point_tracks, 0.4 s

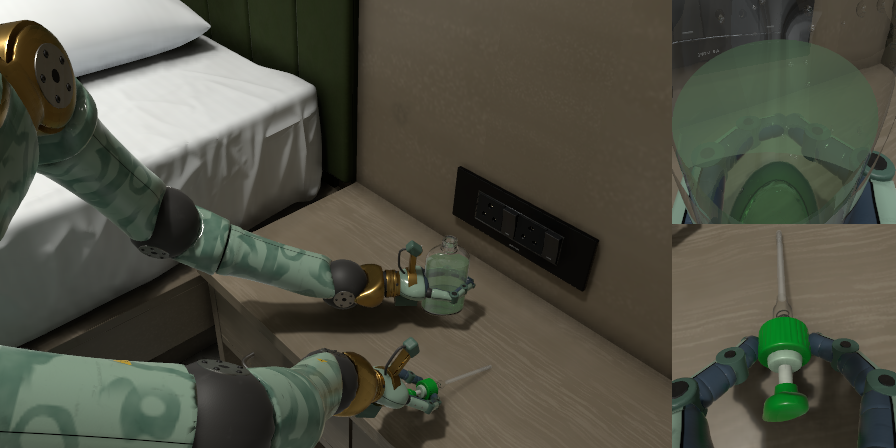R 106 198 823, 68 21 70, 54 51 -67, 19, tips 0 -15 96, 0 15 96. L 181 80 937, 100 -1 6, 5 60 -79, 0, tips 0 5 94, 0 -2 93. Camera 685, -1 -80 -60
0: (358.0, 383.6, 0.739)
1: (414.0, 377.5, 0.836)
2: (434.3, 399.3, 0.810)
3: (0.000, -0.015, 0.096)
4: (0.000, 0.015, 0.096)
10: (380.3, 282.6, 0.930)
11: (469.4, 286.5, 0.929)
12: (466.3, 276.6, 0.945)
13: (0.000, 0.005, 0.094)
14: (0.000, -0.002, 0.093)

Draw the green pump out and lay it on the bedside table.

0: (356.5, 390.7, 0.745)
1: (416.2, 387.9, 0.837)
2: (428.6, 401.4, 0.821)
3: (0.000, -0.002, 0.091)
4: (0.000, -0.004, 0.088)
10: (380.2, 284.8, 0.933)
11: (469.0, 288.8, 0.932)
12: (466.0, 278.9, 0.948)
13: (0.000, -0.019, 0.074)
14: (0.000, 0.025, 0.071)
